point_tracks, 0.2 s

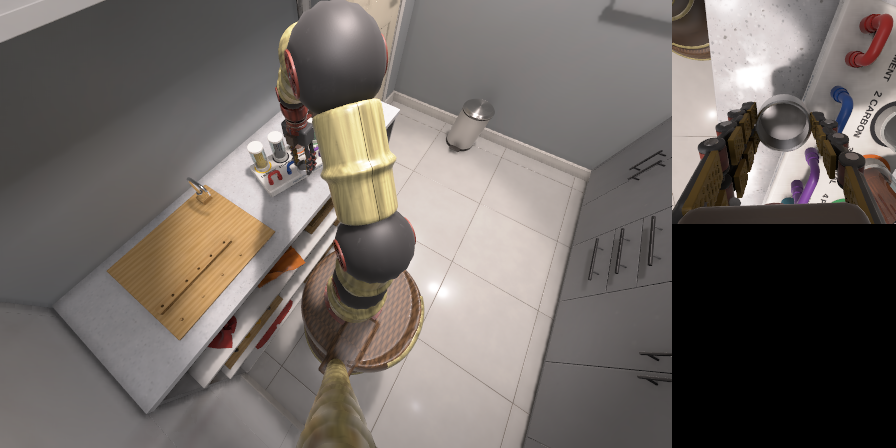R -121 -222 866, -1 47 89, -86 -46 23, 52. Base. Camera 795, 0 -45 -89
0: (298.4, 137.6, 0.760)
1: (310.6, 167.1, 0.857)
2: (294.6, 159.3, 0.874)
base: (0.000, 0.000, 0.000)

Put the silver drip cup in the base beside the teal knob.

0: (308.3, 125.8, 0.774)
1: (319.2, 155.2, 0.874)
2: (303.9, 149.2, 0.887)
